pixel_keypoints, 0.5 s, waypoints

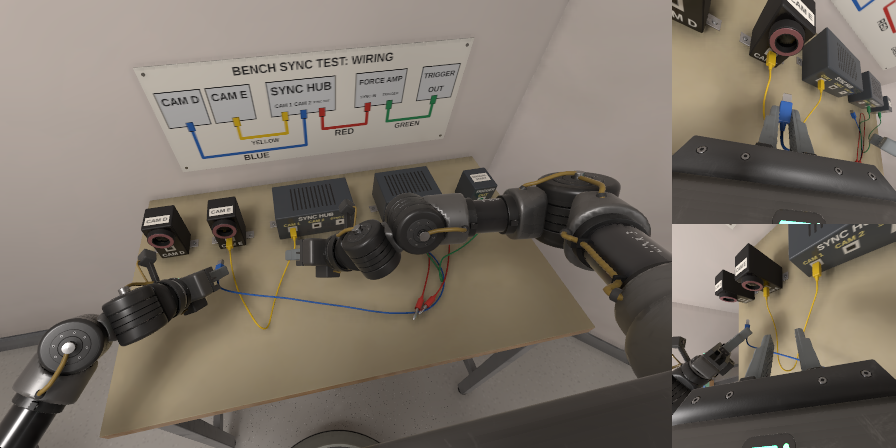R -77 65 677, -64 12 76, 77 8 64, 31. L -257 108 712, 29 -17 94, 88 -34 -33, 15. Base. Camera 727, 0 -63 -78

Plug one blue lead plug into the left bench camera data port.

R546553492501562514517542503 L308595592334572594326574575
